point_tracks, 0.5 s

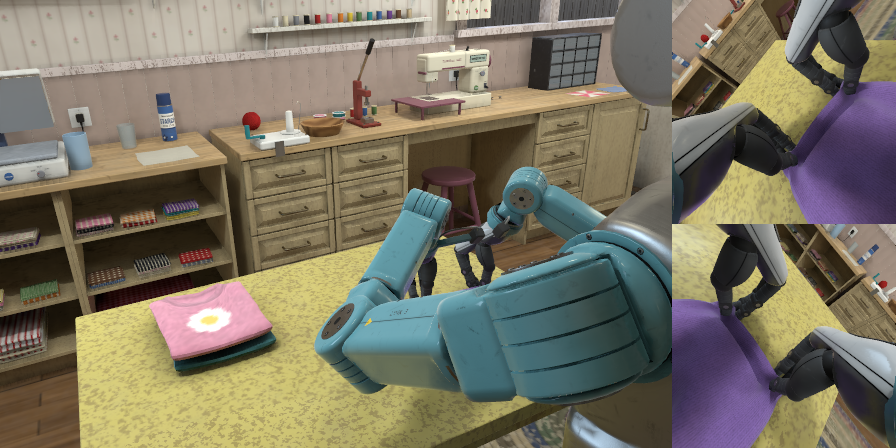R 276 123 1050, 12 97 23, -66 -9 74, 1, tips 15 33 124, 21 49 125, 2 49 124. L 165 147 1006, 12 97 23, 16 21 -96, 0, tips 14 -35 124, 22 -51 126, 4 -50 125. Base. Camera 547, -5 -92 -38
0: (471.4, 226.9, 1.023)
1: (479.9, 286.7, 1.043)
2: (470.8, 284.8, 1.058)
3: (0.015, 0.033, 0.124)
4: (0.021, 0.049, 0.125)
5: (0.002, 0.049, 0.124)
10: (417.0, 239.9, 0.978)
11: (424.3, 302.9, 0.996)
12: (420.8, 299.1, 1.016)
13: (0.014, -0.035, 0.124)
14: (0.022, -0.051, 0.126)
15: (0.004, -0.050, 0.125)
base: (0.000, 0.000, 0.000)

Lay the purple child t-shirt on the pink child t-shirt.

0: (472.8, 224.0, 1.018)
1: (480.5, 284.0, 1.039)
2: (471.7, 282.1, 1.054)
3: (0.019, 0.066, 0.111)
4: (0.019, 0.028, 0.114)
5: (0.005, 0.040, 0.120)
10: (417.5, 237.9, 0.974)
11: (424.4, 301.0, 0.993)
12: (420.9, 297.3, 1.012)
13: (0.019, -0.067, 0.110)
14: (0.019, -0.030, 0.115)
15: (0.005, -0.040, 0.119)
